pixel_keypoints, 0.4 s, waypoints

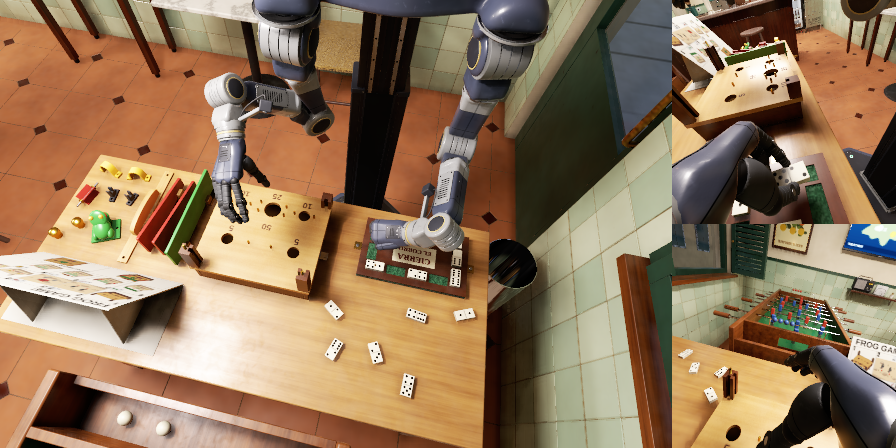R -182 -55 864, 36 71 60, -31 70 -64, 96, tips 15 -12 123, 21 106 124, 4 106 125, -13 107 122, -28 104 102. L 127 18 1061, 0 9 100, 100 4 0, 11, tips 16 -26 124, 16 -61 125, 7 -45 63, -10 -43 56, -22 -42 51. Base. Camera 1789, 2 -48 -88

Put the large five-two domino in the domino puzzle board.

R390397500 L541501537542509532535506533t502482495i502517494m500500500r500500500l501501500 B500500500
